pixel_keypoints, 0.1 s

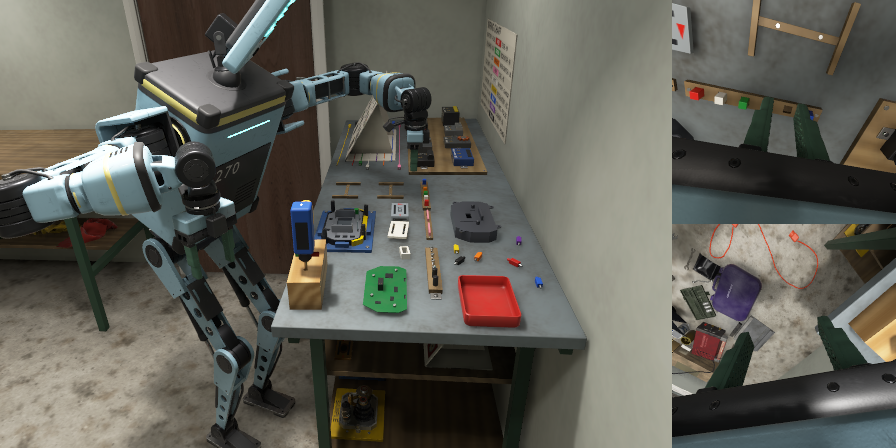R -243 79 1003, 5 89 44, 64 -37 67, 70. L 247 -185 1605, 4 90 44, 12 -44 89, 24. Base. Camera 650, -4 -89 -44

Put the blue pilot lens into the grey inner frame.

R368476500 L586356520584406519585413520 B500500500
